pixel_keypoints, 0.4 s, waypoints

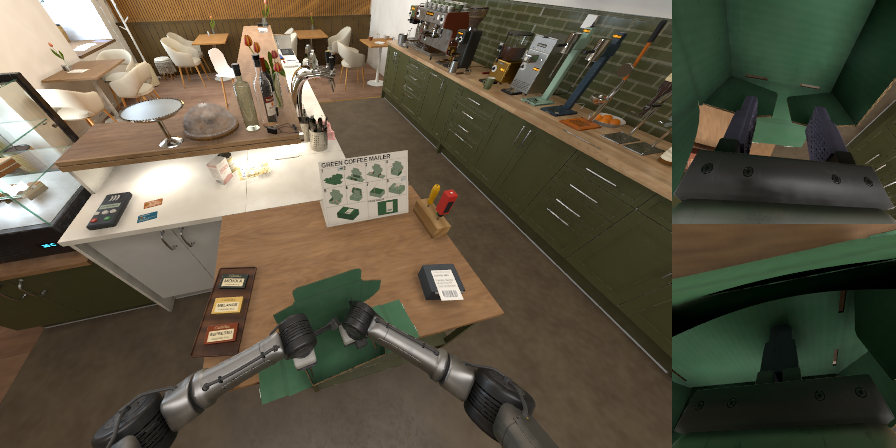R 61 373 737, 0 66 75, 94 -25 23, 0. L -90 371 648, -1 66 75, 34 71 -62, 55. Base. Head -4 49. Camera 1714, 0 -66 -75

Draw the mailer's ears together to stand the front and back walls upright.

R524638430512663433529653446 L464674507472714502464669510 B500500500
